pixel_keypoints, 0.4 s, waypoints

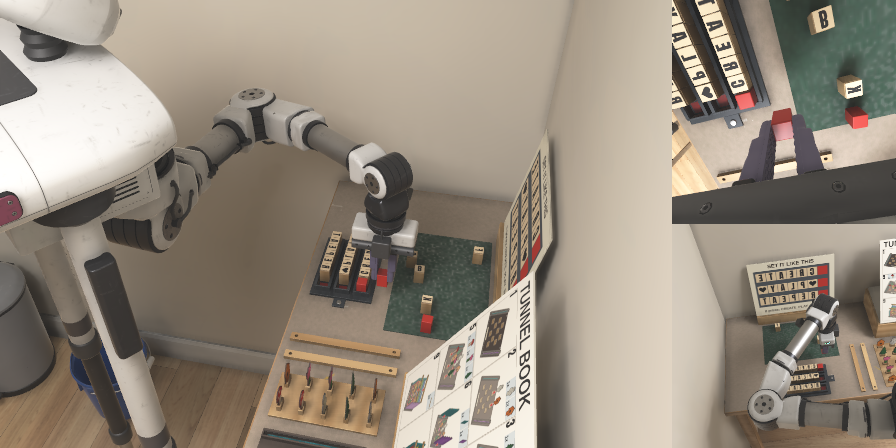R 87 91 1251, 1 76 65, 97 15 -19, 18. Base. Camera 966, 0 -76 -65

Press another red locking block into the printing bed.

R508485529501555526515559528 B500500500
